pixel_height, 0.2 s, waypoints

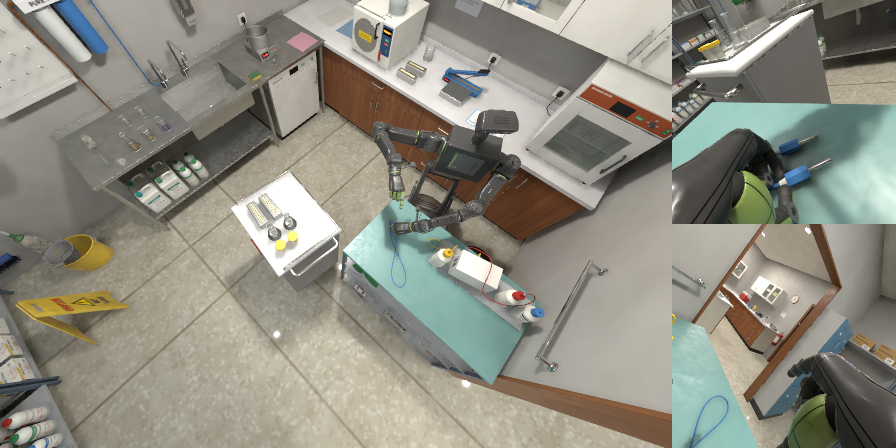R 335 1186 653, 3 83 -56, 5 -56 -83, 72, tips 15 -12 123, 15 106 123, 7 43 74, -10 40 66, -21 39 60. L 398 1517 644, -5 97 24, 100 5 1, 0, tips 18 -35 106, 19 -54 107, 6 -43 71, -10 -40 63, -21 -39 57. Base. Camera 1513, 0 91 40, 100 -1 0

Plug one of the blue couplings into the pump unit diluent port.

R397201327500500500499t500500500i500499500m500500500r500500499l501500499 L395227000t501494497i501506497m500500498r500500498l500500498 B500500500
